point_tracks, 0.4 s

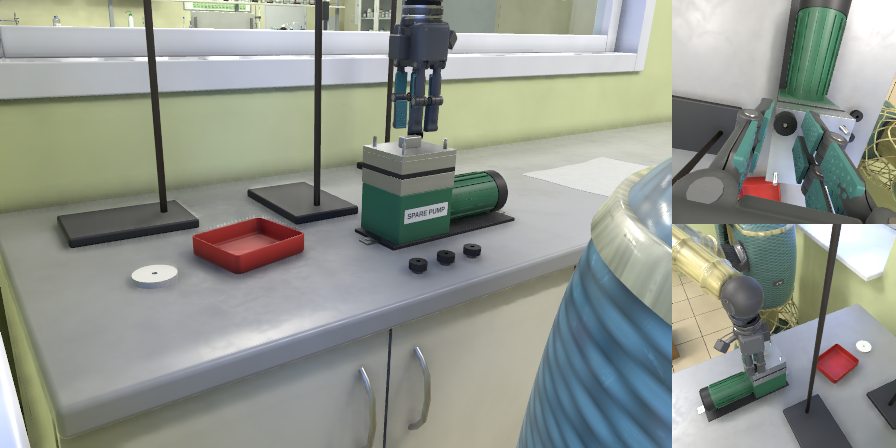R 130 -172 940, -2 95 32, 45 30 -84, 32. Camera 320, 2 -95 -32
0: (419.4, 40.5, 0.901)
1: (405.5, 115.4, 0.962)
2: (423.6, 120.0, 0.918)

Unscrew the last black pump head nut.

0: (418.9, 50.4, 0.905)
1: (412.6, 125.6, 0.955)
2: (415.3, 127.9, 0.933)
